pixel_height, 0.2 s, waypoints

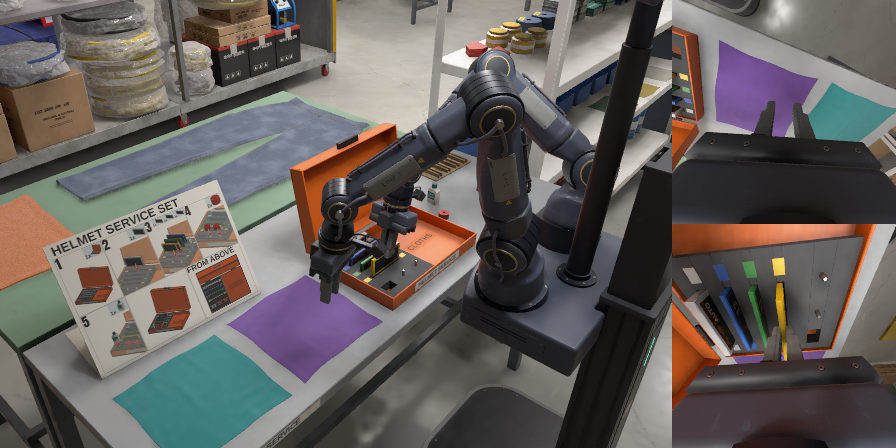R 127 896 1259, -17 97 -18, 74 0 -67, 7. L -13 795 975, -9 99 4, -46 0 -89, 25. Base. Camera 976, 0 54 84, 100 0 0

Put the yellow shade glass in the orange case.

R385255068500500500493 L329291181 B500500500
